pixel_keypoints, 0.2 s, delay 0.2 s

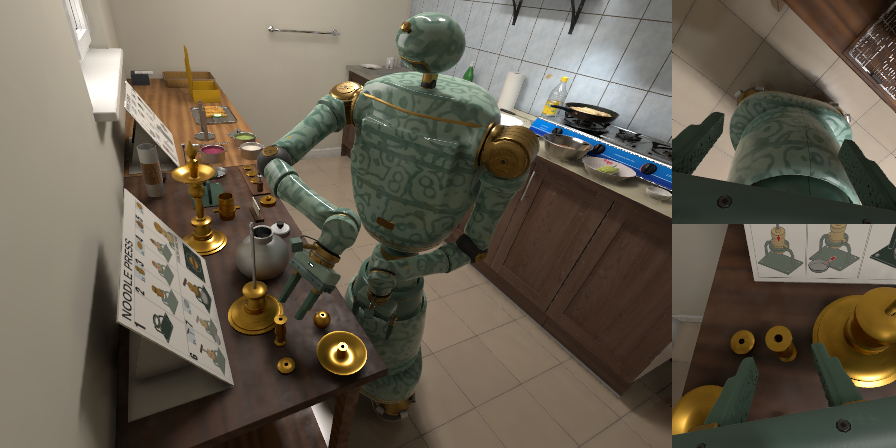R -99 184 789, -54 84 6, -67 -47 58, 53. L 110 311 1079, -9 82 56, -79 -40 46, 110. Base. Camera 1501, 9 -82 -56

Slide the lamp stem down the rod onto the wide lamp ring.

R476581510457662510438631510 L540608500
